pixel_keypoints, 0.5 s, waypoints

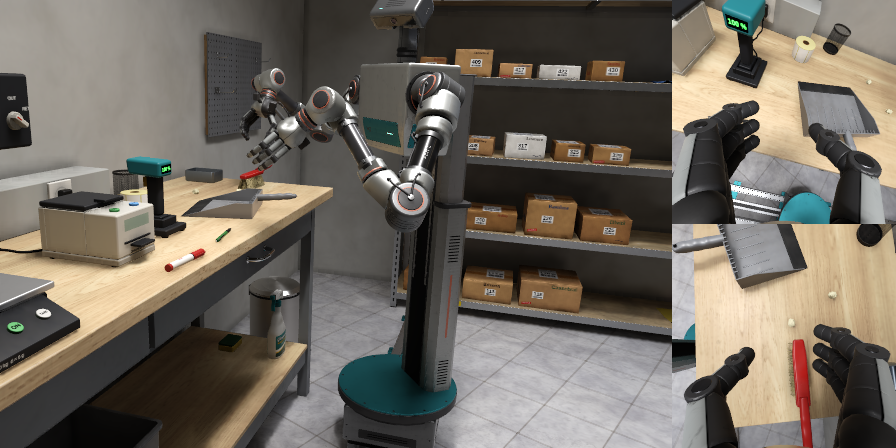R -294 -327 2094, -24 94 -23, -95 -18 23, 68, tips 0 -44 145, 23 42 147, 0 42 147, -23 42 147. L -205 -187 1549, -78 54 31, 10 -39 92, 57, tips 0 38 144, 23 -36 147, 0 -36 147, -23 -36 147. Base. Camera 1306, 4 -97 -24

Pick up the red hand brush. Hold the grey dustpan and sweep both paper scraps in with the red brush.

R422346528432394548408390549t500500500i500501500m500501500r500501500 L464381615440417612437430612t500500500i500500500m500500500r500500500 B500500500
